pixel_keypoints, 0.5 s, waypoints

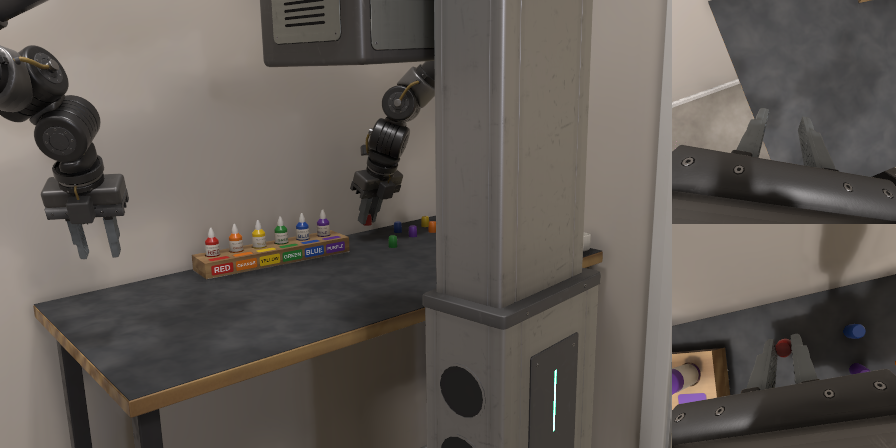R 73 -16 1669, -21 82 53, 80 -17 57, 18. L -366 38 1107, 2 82 57, 100 -6 5, 38. Base. Camera 425, -4 -97 -23

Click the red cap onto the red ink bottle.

R525372461510443465516441459 L247437500 B500500500
